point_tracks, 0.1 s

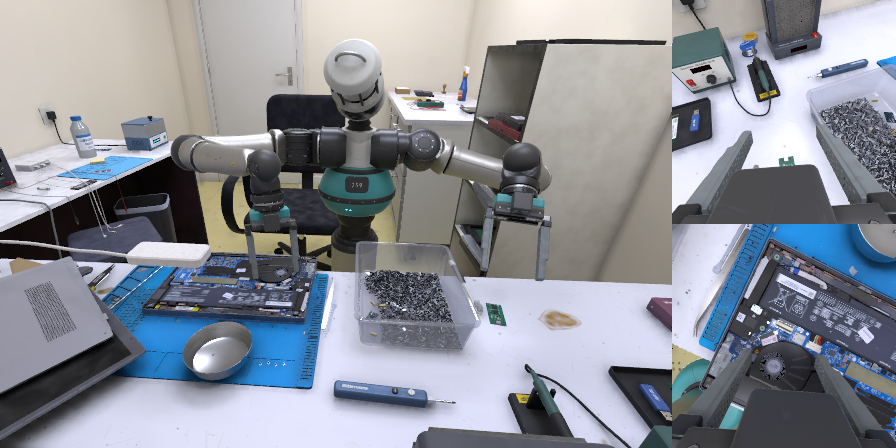R -134 101 750, 6 97 25, -96 13 -26, 78. L 314 80 603, -26 91 -32, -94 -16 29, 79. Camera 472, 1 -89 -46
0: (268.8, 215.9, 0.720)
1: (296.4, 264.9, 0.763)
2: (252.3, 272.1, 0.737)
10: (516.4, 207.5, 0.642)
11: (481.2, 262.2, 0.618)
12: (541.9, 273.3, 0.589)

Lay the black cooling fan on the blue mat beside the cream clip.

0: (268.9, 216.8, 0.721)
1: (296.5, 265.7, 0.763)
2: (252.4, 272.8, 0.738)
